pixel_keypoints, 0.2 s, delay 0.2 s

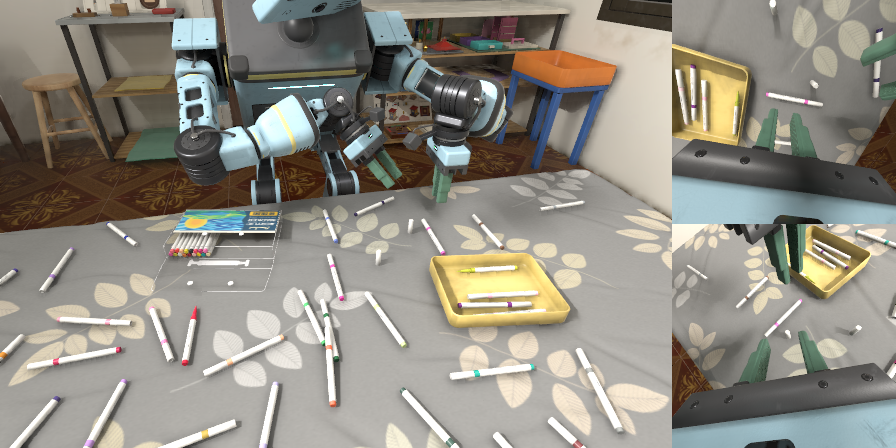R 131 -108 893, 64 76 12, -46 51 -73, 40. L 224 -65 824, 1 82 57, -12 -57 82, 19. Base. Camera 993, 0 -82 -57

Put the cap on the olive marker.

R525390494562437508557455504 L622386484 B500500500
